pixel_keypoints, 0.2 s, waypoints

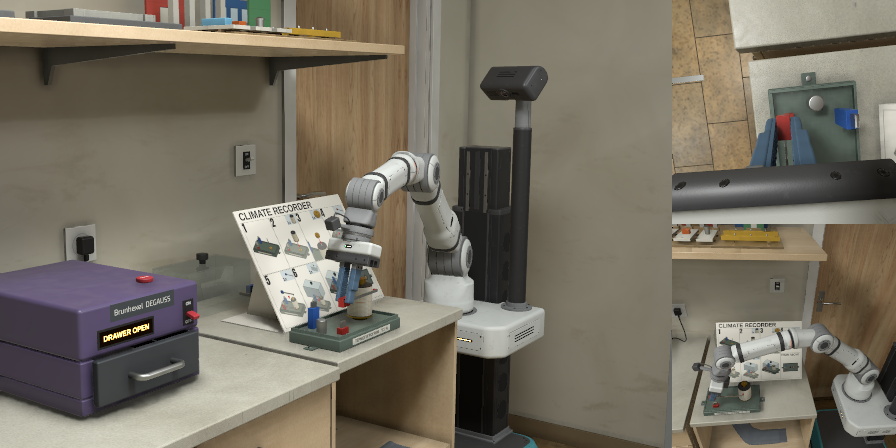R 19 156 1908, -19 98 -10, -81 -10 58, 14. Camera 555, 0 -99 -15

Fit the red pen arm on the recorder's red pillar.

R519537502512620503503618501
